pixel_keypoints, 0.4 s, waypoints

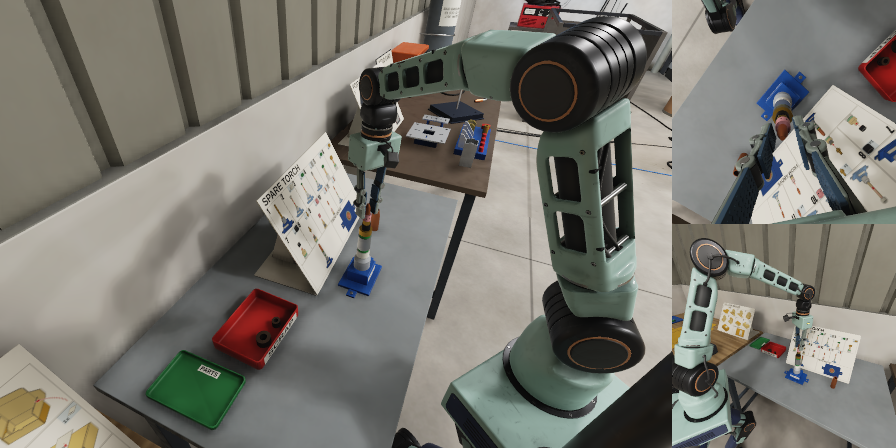R 75 -41 827, -4 79 62, -84 31 -45, 27. Base. Camera 721, 3 -78 -62

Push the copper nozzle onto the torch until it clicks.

R538376469539443476526453468 B500500500
